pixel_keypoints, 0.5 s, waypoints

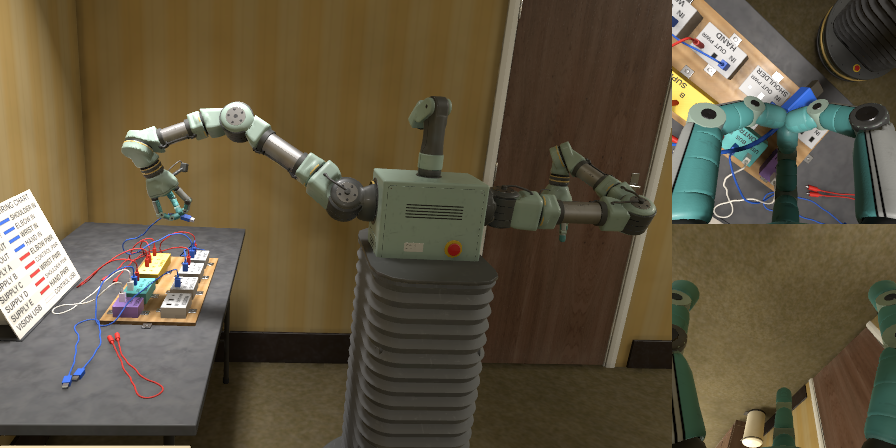R 686 20 1729, -7 96 27, -9 -28 96, 142, tips 0 -82 147, 71 41 147, -71 41 147. L -463 -23 1596, 33 80 50, 93 -18 -32, 1, tips 0 9 130, 8 -2 133, -8 -1 133. Base. Camera 719, 7 -96 -27

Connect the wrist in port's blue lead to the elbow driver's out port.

R718453500 L320453454338505462335504463t500497498i488504492m512504492 B500500500
